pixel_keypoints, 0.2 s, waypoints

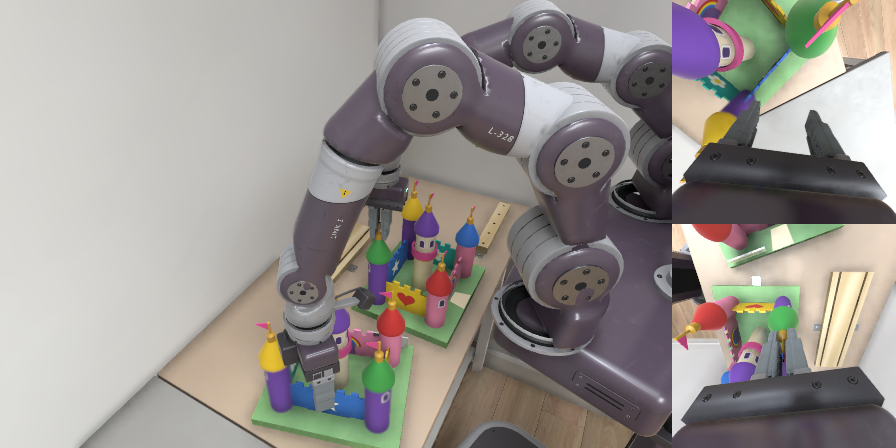R 90 14 953, 3 80 60, -94 -19 29, 12. L -29 241 711, 4 81 59, 34 54 -77, 64. Base. Camera 784, -3 -81 -59

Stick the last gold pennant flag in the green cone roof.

R544435501553513499532507503 L474655500489769500471702500 B500500500
